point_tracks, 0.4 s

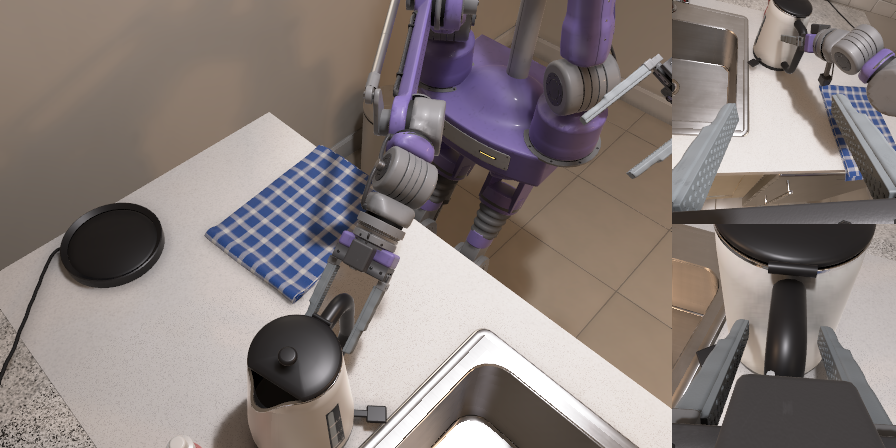R -9 151 817, -44 90 3, -84 -42 34, 59. L 359 -105 757, -77 62 14, -61 -78 14, 80. Camera 870, 0 -63 -78
0: (366.1, 253.9, 0.813)
1: (352.4, 345.2, 0.804)
2: (304.8, 317.7, 0.830)
10: (692.3, 80.3, 0.741)
11: (587.1, 112.3, 0.765)
12: (639.5, 171.2, 0.750)

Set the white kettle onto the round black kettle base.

0: (364.4, 256.6, 0.814)
1: (338.3, 340.8, 0.811)
2: (314.9, 327.2, 0.824)
10: (692.3, 80.3, 0.741)
11: (587.1, 112.1, 0.765)
12: (639.5, 171.1, 0.750)
